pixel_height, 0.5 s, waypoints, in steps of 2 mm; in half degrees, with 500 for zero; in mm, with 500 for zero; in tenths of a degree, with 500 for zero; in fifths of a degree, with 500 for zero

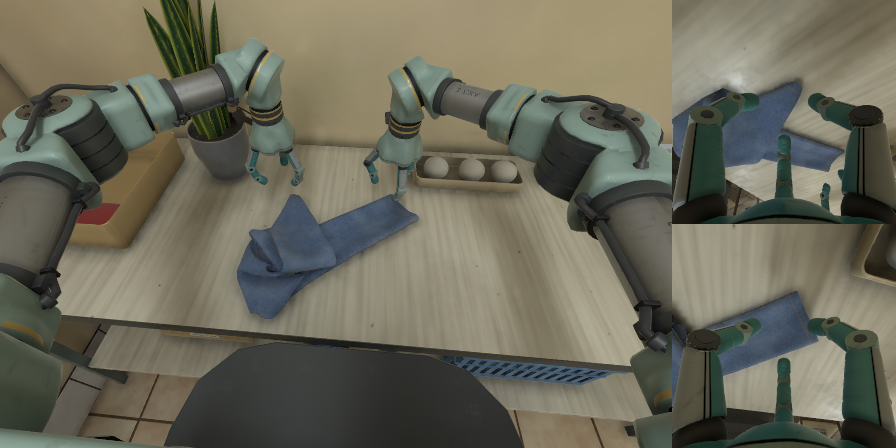R 129 485 526, -1 100 7, 92 3 -38, 60, tips 0 -38 147, 33 19 146, -33 19 146. L -127 461 533, 1 100 8, 9 -8 99, 63, tips 0 39 147, 34 -20 147, -35 -19 146. Base. Head 5 50. Camera 1438, 0 77 64, 100 0 0

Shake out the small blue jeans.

R394189467497451496499t500500500i500500500m500500500 L286178478497500500501t500500500i500500500m500500500 B500500500
